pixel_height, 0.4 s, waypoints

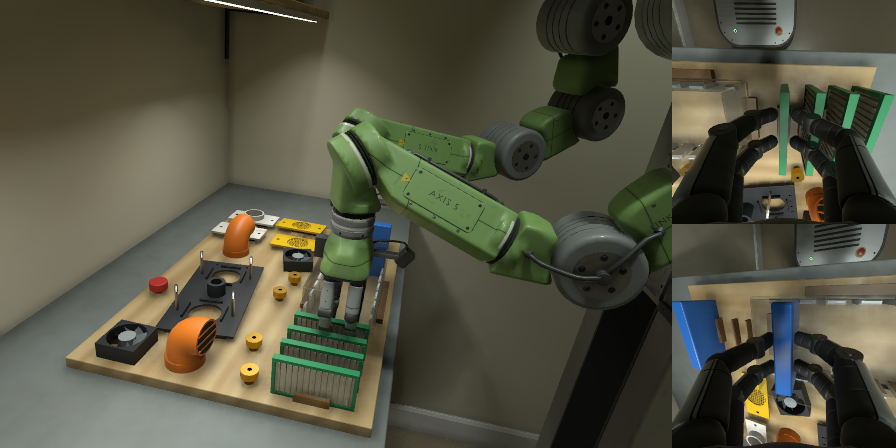R 82 390 816, 10 95 28, -17 30 -94, 17, tips 18 -16 146, 18 18 146, -18 17 146, -18 -16 146. L 47 394 567, 0 100 0, -19 0 -98, 14, tips 18 15 147, 18 -15 146, -18 -15 147, -18 15 146. Base. Camera 473, 4 39 92, 100 -10 0

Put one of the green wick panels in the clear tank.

R356247083499500501506t500496501i500504501m500503501r500498500 L340319080500500501486t500492498i500509497m500510498r500491497 B500500500
